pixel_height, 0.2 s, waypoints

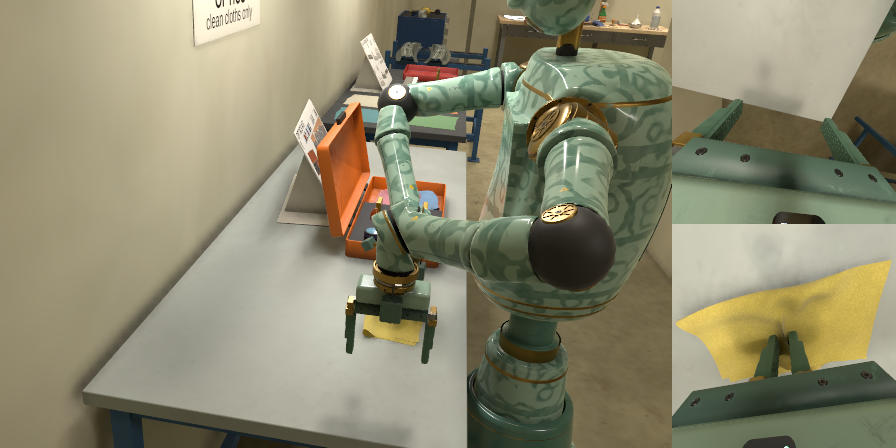R 174 713 1185, 0 100 0, 24 0 97, 15. L 113 588 849, 0 100 1, 99 0 -15, 110. Base. Camera 726, 2 40 92, 100 -5 0

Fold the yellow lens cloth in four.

R398308012499500500496 L386348138 B500500500
